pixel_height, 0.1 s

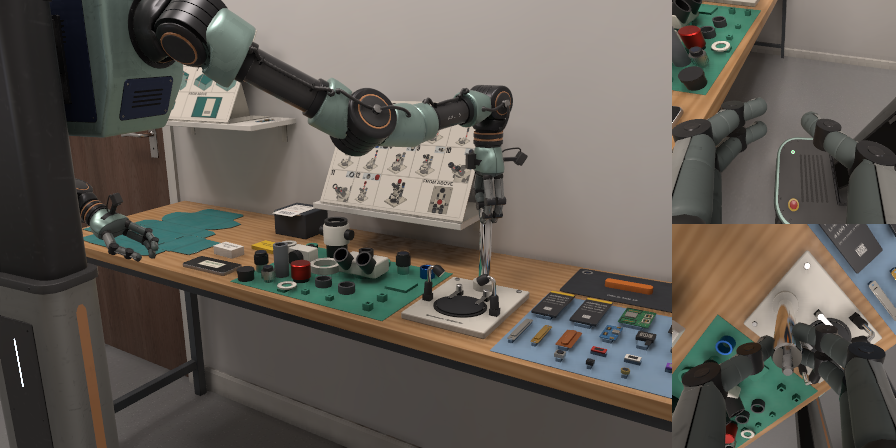R 307 352 1294, 0 100 0, 17 0 -98, 13, tips 0 -15 144, 12 15 146, -12 15 146. L -447 431 1350, 77 47 -43, -48 0 -88, 30, tips 0 24 145, 12 -23 146, -12 -23 146. Base. Camera 532, -1 27 96, 100 3 0

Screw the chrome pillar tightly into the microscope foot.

R486213182500554500487t500533479i500473487m500474487 L143252101500500500499t500500500i500500500m500500500 B500500500
